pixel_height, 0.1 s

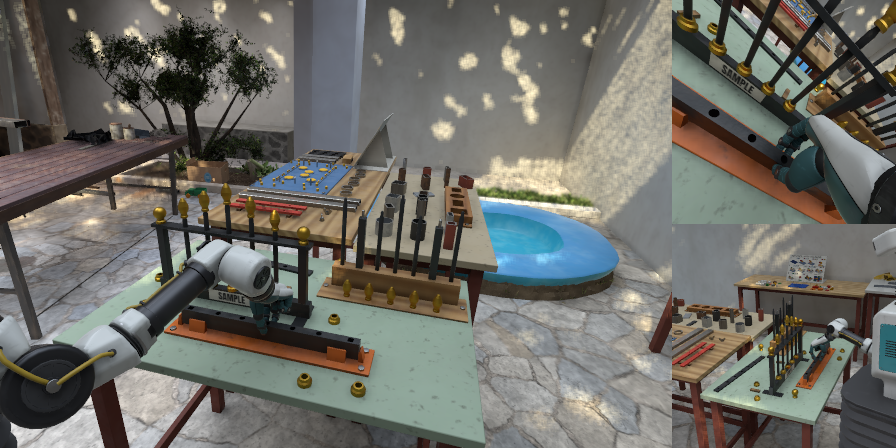R -133 536 713, 1 100 0, 25 -1 97, 14, tips 15 31 124, 24 60 125, 5 60 125, -10 43 56, -22 42 51. Base. Camera 585, 1 38 93, 100 -4 0

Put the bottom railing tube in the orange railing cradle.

R266325045500500500486t503526489i498486494m500488494r500499500l501500500 B500500500
